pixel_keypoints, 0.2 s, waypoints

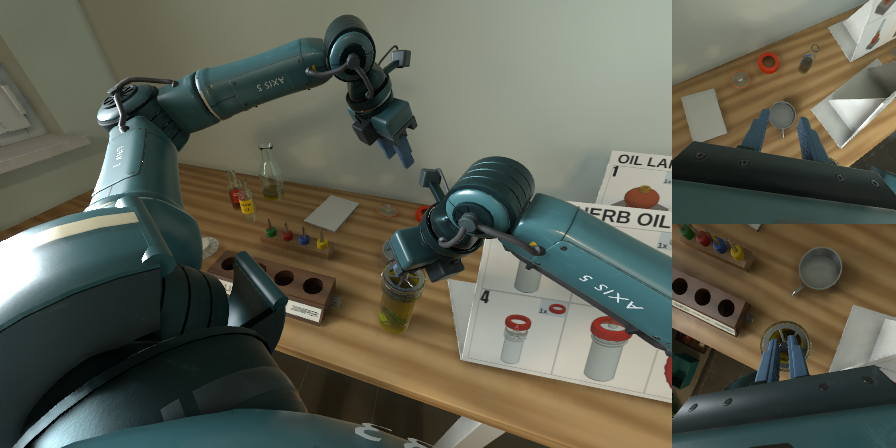R 117 73 424, -13 47 87, 95 -20 25, 13. L 119 -130 487, 49 48 73, 50 53 -68, 40. Base. Head 48 38. Camera 482, 0 -79 -62

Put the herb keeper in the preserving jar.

R601529525560574520574568517 B500500500
